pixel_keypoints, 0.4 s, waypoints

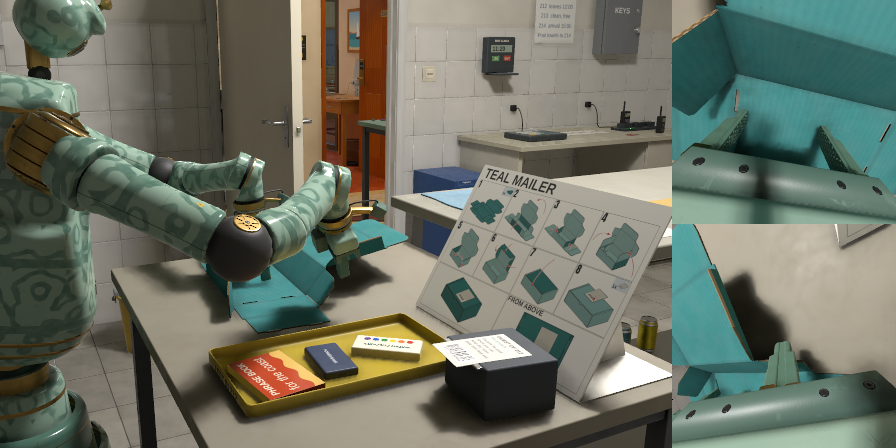R 13 89 1332, 13 75 65, 36 57 -74, 0. L -169 94 1490, 9 95 29, 39 24 -89, 96. Base. Camera 478, 0 -97 -25

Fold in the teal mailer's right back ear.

R496508520503570519507580519 L415494503430584503414561503 B500500500
